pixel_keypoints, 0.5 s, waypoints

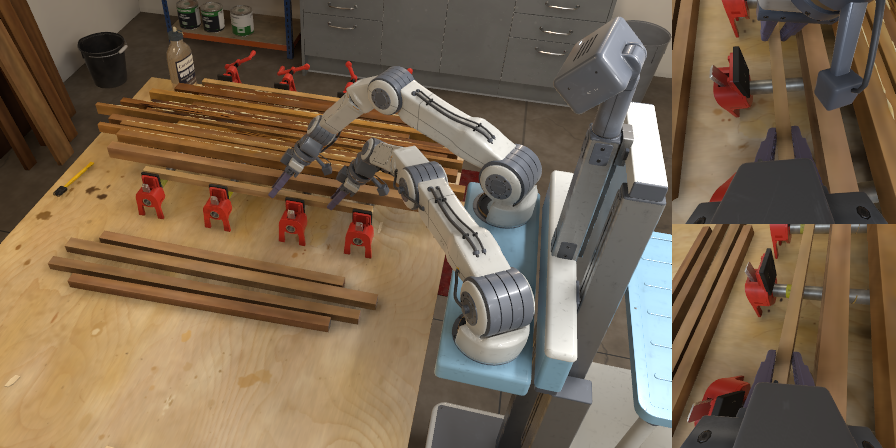R -177 -96 1851, -58 63 52, 14 -55 83, 24. L -8 -62 1818, -46 48 75, 28 -72 64, 21. Camera 1297, 0 -73 -69

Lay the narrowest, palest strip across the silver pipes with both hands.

R460407500435456497439442502 L516432499499455502493475498
